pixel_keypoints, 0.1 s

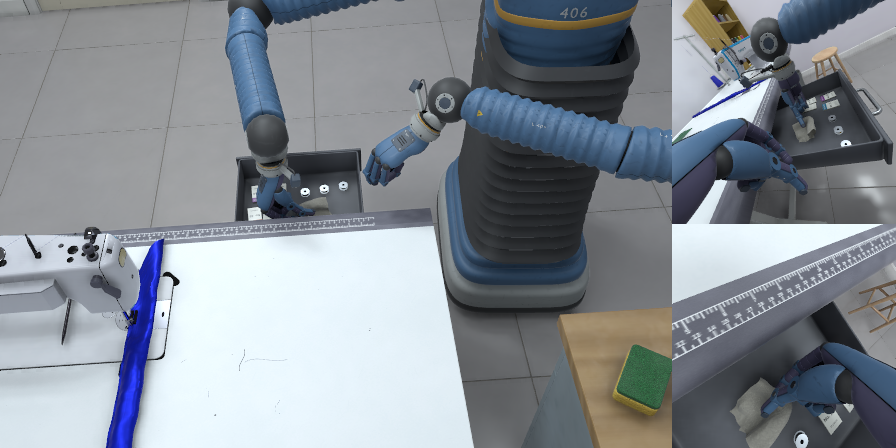R -74 -20 1485, 62 40 67, -73 60 32, 4, tips 17 24 145, 16 50 142, 7 36 72, -9 33 65. L 106 -102 1426, -10 51 85, 86 -39 33, 13, tips 17 -23 144, 15 -66 142, 6 -35 83, -9 -31 71. Camera 1148, -5 -64 -77

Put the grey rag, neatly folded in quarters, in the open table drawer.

R430450499472478499463490500t498499500i499511501m500499505r500499506 L557376500555423501540433499t499506499i500501500m501500500r500501500
